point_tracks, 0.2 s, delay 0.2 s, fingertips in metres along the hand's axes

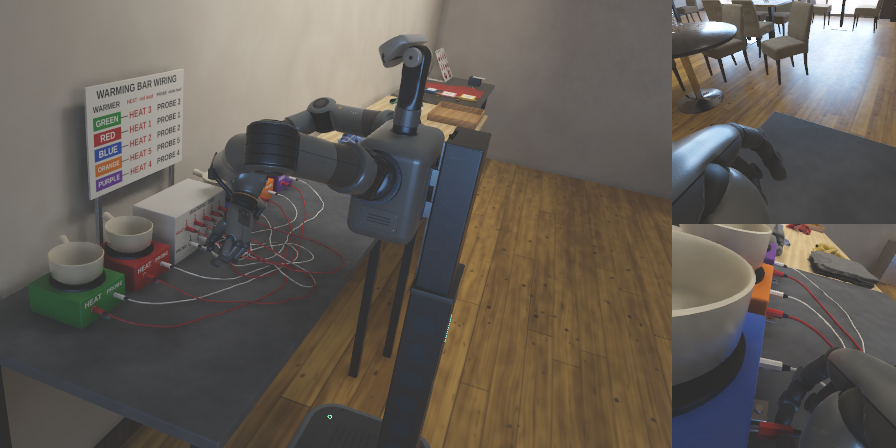R -306 -15 1874, -41 75 53, 61 -20 76, 0, tips 17 33 108, 25 54 110, 6 46 63, -14 43 56. L -285 80 1309, -61 77 20, -42 -53 74, 28, tips 17 -16 107, 27 -77 109, 6 -44 75, -13 -40 66. Base. Camera 827, 13 -90 -41
0: (253.8, 190.0, 1.811)
1: (239.4, 219.1, 1.866)
2: (243.9, 217.9, 1.881)
3 thumb: (0.017, 0.033, 0.108)
4 index: (0.025, 0.054, 0.110)
5 middle: (0.006, 0.046, 0.063)
6 ring: (-0.014, 0.043, 0.056)
10: (240.9, 217.5, 1.285)
11: (208.1, 251.9, 1.327)
12: (213.4, 263.7, 1.292)
13 thumb: (0.017, -0.016, 0.107)
14 index: (0.027, -0.077, 0.109)
15 middle: (0.006, -0.044, 0.075)
16 ring: (-0.013, -0.040, 0.066)
base: (0.000, 0.000, 0.000)

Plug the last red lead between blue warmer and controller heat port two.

0: (251.3, 189.5, 1.812)
1: (237.0, 218.6, 1.867)
2: (241.6, 217.3, 1.882)
3 thumb: (0.021, 0.049, 0.100)
4 index: (0.024, 0.040, 0.100)
5 middle: (0.006, 0.045, 0.062)
6 ring: (-0.014, 0.043, 0.057)
10: (240.8, 217.5, 1.285)
11: (208.0, 251.9, 1.327)
12: (213.4, 263.7, 1.292)
13 thumb: (0.018, -0.017, 0.107)
16 ring: (-0.013, -0.040, 0.067)
